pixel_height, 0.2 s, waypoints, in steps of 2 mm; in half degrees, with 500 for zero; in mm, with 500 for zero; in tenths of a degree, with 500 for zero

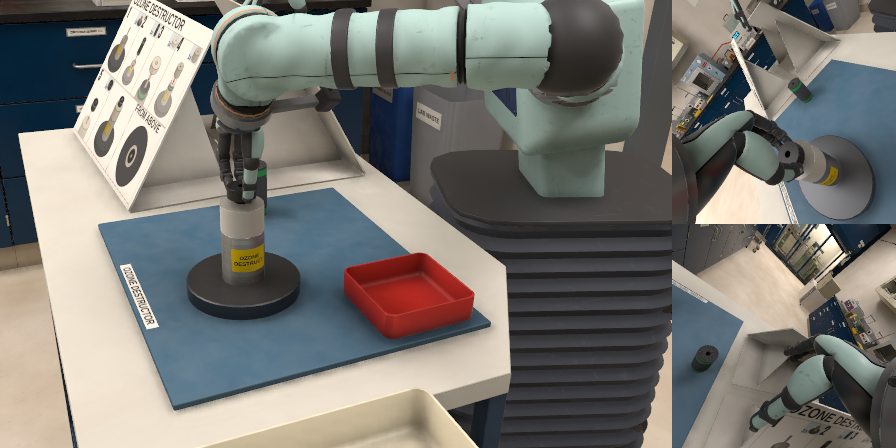R -82 227 1118, 0 100 0, -100 0 -6, 81, tips 13 -10 103, 18 89 104, 3 90 105. L -99 333 786, 1 100 -1, 42 -1 -91, 26, tips 13 -19 104, 18 -58 106, 4 -58 105. Base. Camera 1341, 1 43 90, 100 -3 0

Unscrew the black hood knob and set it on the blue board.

R276036557500500500500 L241185504500470501485t502480494i499515496m500506498 B500500500
